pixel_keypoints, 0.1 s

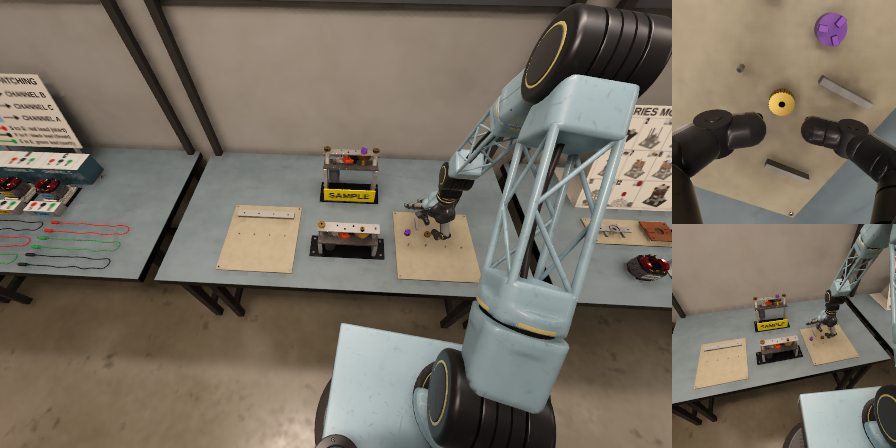R 356 16 1050, 0 57 82, -37 -77 52, 26, tips 0 -26 158, 30 123 158, 0 23 160, -30 123 159. Base. Camera 1791, 0 -57 -82

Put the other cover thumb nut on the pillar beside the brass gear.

R601479509595514508588500508t500500500i500502498m500500500r500503497 B500500500
